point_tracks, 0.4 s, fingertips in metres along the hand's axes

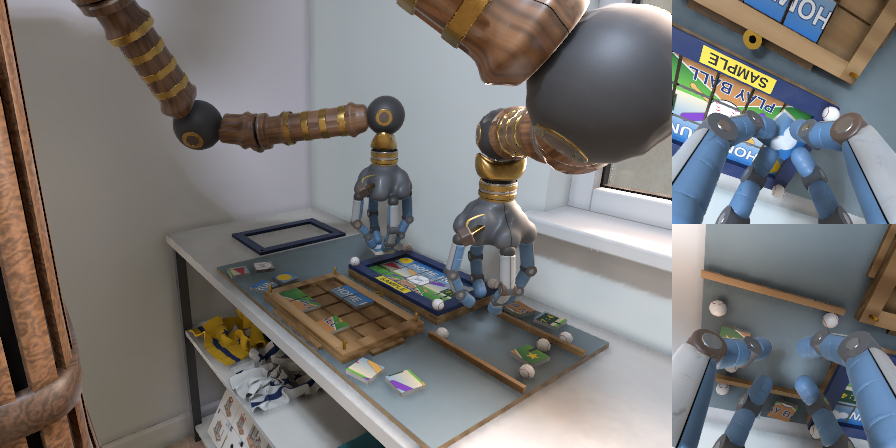R 266 127 844, 1 95 32, -9 -32 94, 43, tips 0 -31 179, 31 0 179, 0 31 179, -32 0 179. L 106 38 1107, 0 95 32, -96 9 -26, 27, tips 0 22 179, 24 0 180, 0 -24 180, -25 0 180. Base. Camera 488, 0 -95 -31
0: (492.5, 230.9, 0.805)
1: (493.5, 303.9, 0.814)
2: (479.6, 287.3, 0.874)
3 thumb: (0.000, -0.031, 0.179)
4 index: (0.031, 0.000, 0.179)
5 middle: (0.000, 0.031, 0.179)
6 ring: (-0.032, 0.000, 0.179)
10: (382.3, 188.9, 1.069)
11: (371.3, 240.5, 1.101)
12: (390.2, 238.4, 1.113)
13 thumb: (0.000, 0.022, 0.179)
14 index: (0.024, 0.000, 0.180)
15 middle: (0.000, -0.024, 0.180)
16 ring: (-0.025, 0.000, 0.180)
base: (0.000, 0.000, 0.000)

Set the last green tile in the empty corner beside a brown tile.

0: (538.8, 259.1, 0.775)
1: (544.5, 333.6, 0.787)
2: (517.2, 315.9, 0.842)
4 index: (0.030, 0.000, 0.179)
10: (387.1, 202.5, 0.973)
11: (377.4, 256.6, 1.015)
12: (392.5, 258.3, 1.006)
13 thumb: (0.000, 0.000, 0.166)
14 index: (-0.008, 0.000, 0.159)
15 middle: (0.000, 0.008, 0.159)
16 ring: (0.008, 0.000, 0.159)
